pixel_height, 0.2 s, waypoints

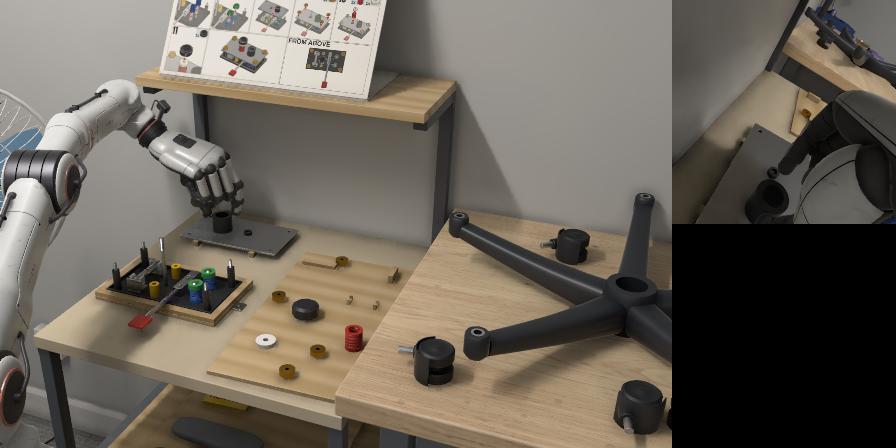R -239 718 1551, 25 97 4, 91 -22 -36, 30, tips 22 31 177, 21 102 178, 9 61 105, -14 57 94, -31 55 85. Base. Camera 785, 0 44 90, 100 -1 0

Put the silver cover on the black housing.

R220214051500500500500t500500500i500500500m500501500r500501500l500500500 B500500500
